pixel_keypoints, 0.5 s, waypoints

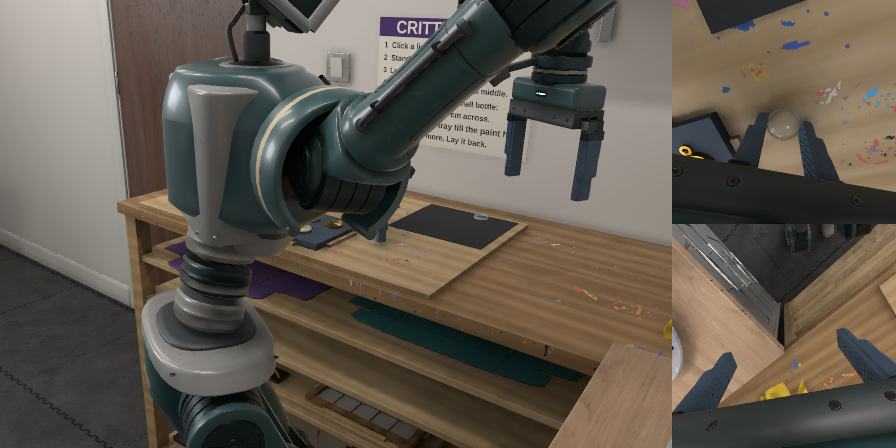R 266 -59 768, -2 94 34, -42 -31 85, 110. L 91 21 1344, -2 94 33, 39 32 -86, 35. Base. Camera 500, 2 -94 -34

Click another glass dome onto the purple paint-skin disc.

L541425496543507500534498493 B500500500
